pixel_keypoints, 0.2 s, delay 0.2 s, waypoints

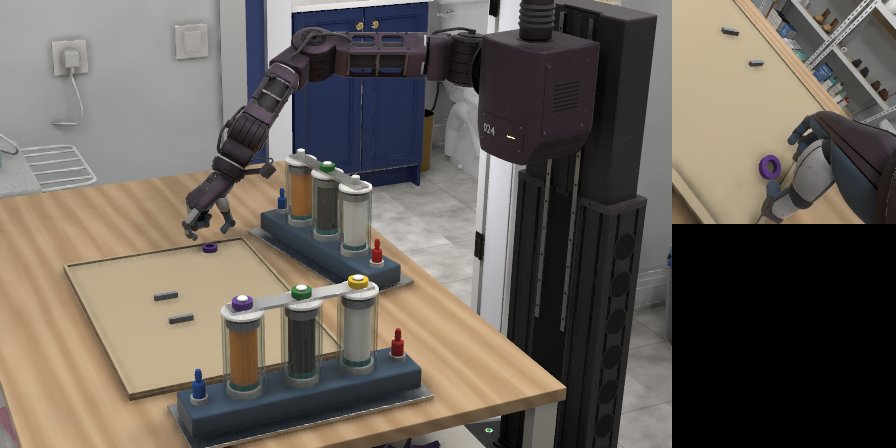R -233 24 2061, -1 93 38, -80 22 -56, 32, tips 13 8 92, 12 70 92, 5 37 62, -8 34 55, -18 33 50. Base. Camera 847, 1 -92 -38

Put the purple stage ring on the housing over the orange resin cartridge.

R371447506383533504364542507t500508497i501493498m500500500l500500499 B500500500
